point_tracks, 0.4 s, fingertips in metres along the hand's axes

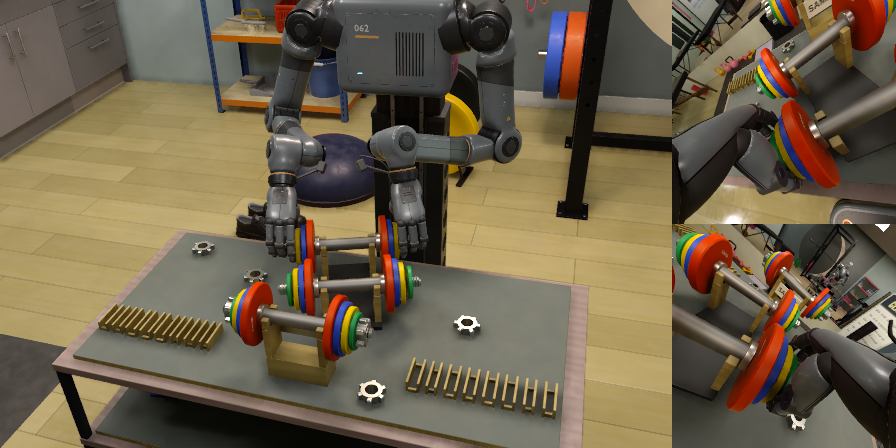R -104 50 1578, 7 89 46, -12 46 -88, 54, tips 17 13 123, 28 92 124, 6 74 124, -15 77 121. L 154 33 1572, 7 72 69, -18 -67 72, 56, tips 17 -11 124, 28 -91 124, 6 -77 123, -15 -78 121. Base. Camera 1727, -6 -85 -53
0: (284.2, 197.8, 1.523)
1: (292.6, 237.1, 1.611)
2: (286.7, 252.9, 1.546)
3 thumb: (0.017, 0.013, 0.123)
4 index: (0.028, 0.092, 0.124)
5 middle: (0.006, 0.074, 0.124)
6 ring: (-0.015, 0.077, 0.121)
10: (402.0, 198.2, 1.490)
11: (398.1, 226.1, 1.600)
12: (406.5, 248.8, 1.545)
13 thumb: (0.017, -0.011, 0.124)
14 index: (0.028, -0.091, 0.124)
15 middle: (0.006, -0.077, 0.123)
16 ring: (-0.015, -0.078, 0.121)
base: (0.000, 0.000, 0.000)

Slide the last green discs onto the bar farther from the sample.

0: (284.8, 197.9, 1.524)
1: (293.3, 236.7, 1.613)
2: (287.1, 253.5, 1.544)
3 thumb: (0.016, 0.010, 0.124)
4 index: (0.028, 0.094, 0.124)
5 middle: (0.006, 0.077, 0.124)
6 ring: (-0.015, 0.080, 0.121)
10: (401.6, 198.3, 1.490)
11: (397.4, 225.5, 1.601)
12: (406.4, 249.8, 1.543)
13 thumb: (0.017, -0.008, 0.124)
14 index: (0.028, -0.094, 0.124)
15 middle: (0.006, -0.080, 0.123)
16 ring: (-0.015, -0.081, 0.121)
